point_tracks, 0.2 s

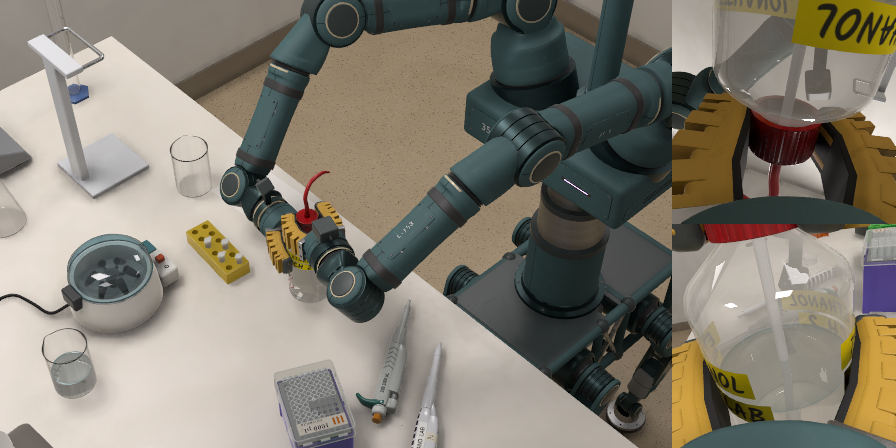R -46 47 1880, 60 57 -57, -80 44 -41, 66. L -48 -9 1825, -40 -59 70, -91 31 -26, 35. Camera 2375, -2 -70 -72
0: (267.5, 210.7, 1.948)
1: (328.4, 239.3, 1.897)
2: (286.7, 262.3, 1.862)
10: (334.7, 262.7, 1.741)
11: (289.7, 222.5, 1.817)
12: (320.8, 212.2, 1.832)

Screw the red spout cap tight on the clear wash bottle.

0: (267.2, 212.0, 1.946)
1: (327.5, 240.7, 1.895)
2: (288.9, 262.7, 1.862)
10: (334.1, 263.3, 1.742)
11: (284.2, 224.6, 1.817)
12: (326.2, 211.0, 1.836)
